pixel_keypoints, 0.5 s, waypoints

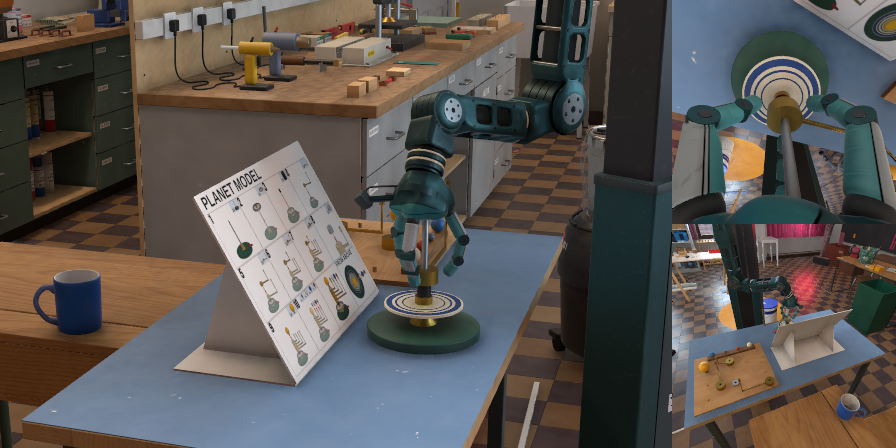R 137 70 1748, 4 94 33, 42 -32 85, 61, tips 0 -38 152, 33 19 152, -33 19 152. Base. Camera 647, 0 -96 -27

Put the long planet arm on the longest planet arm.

R587336491573460484593443488t500500500i499500500m500500500 B500500500
